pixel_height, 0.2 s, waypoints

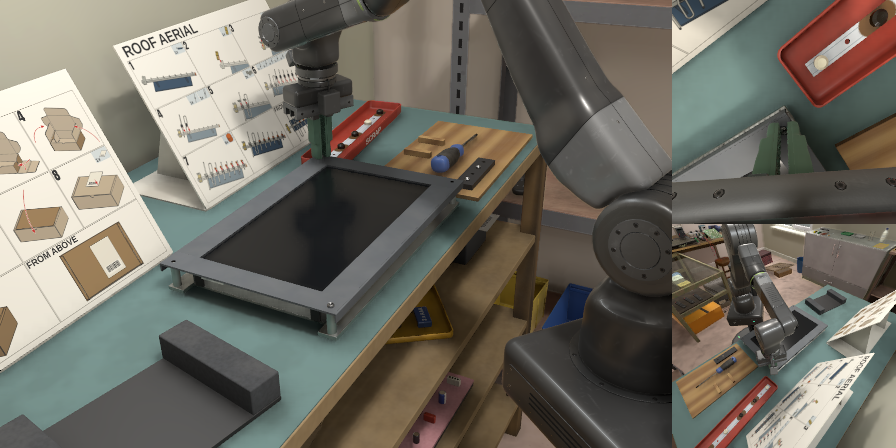R -45 491 1205, 0 100 0, 84 0 54, 7. Base. Camera 549, -2 47 88, 100 4 0

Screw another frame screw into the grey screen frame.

R320149059500548501493 B500500500
